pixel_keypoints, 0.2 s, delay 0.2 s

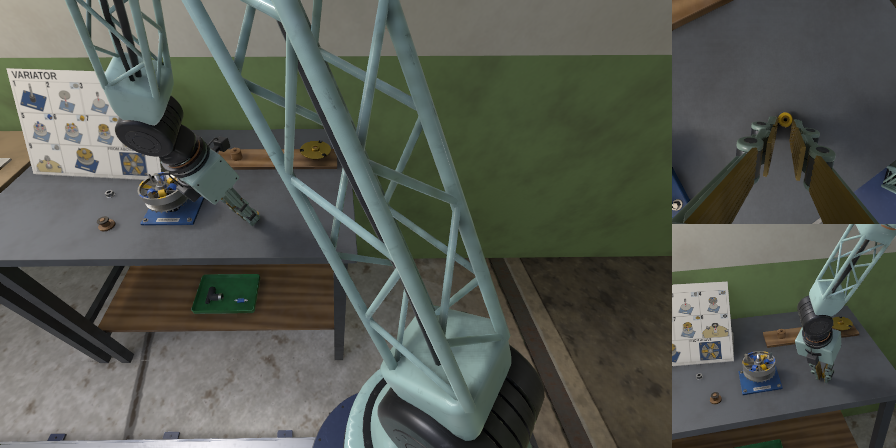R -234 -25 810, 23 43 87, 77 47 -43, 19. Base. Camera 607, 0 -68 -74

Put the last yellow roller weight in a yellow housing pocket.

R386446495407478493414486497 B500500500
